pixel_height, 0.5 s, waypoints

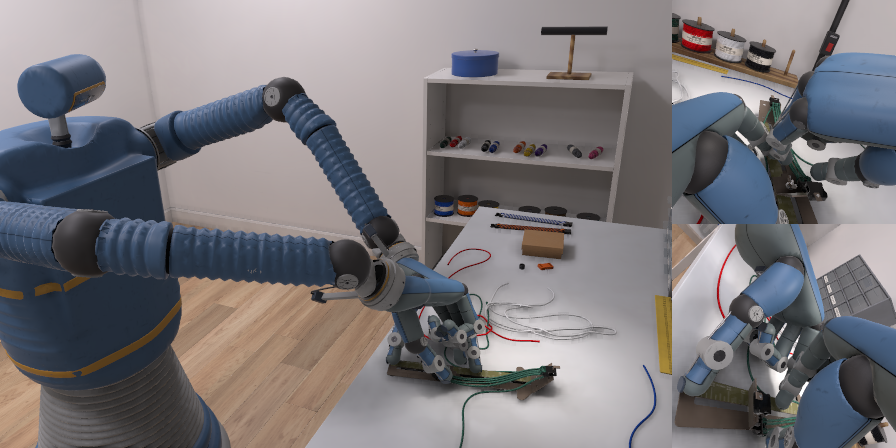R 188 681 932, 39 89 -22, 69 -13 71, 14, tips 27 46 198, 33 103 200, 7 70 120, -19 65 107. L 162 703 980, -18 64 -75, -97 1 24, 91, tips 28 5 199, 27 -155 201, 11 -69 113, -18 -65 100. Camera 729, -2 39 92, 100 4 0

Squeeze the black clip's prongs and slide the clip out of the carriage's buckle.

R452370032500488498506t500496500i500504500m499500500r500500500 L433357021500500500504t498503499i499498499m500499497r500498497
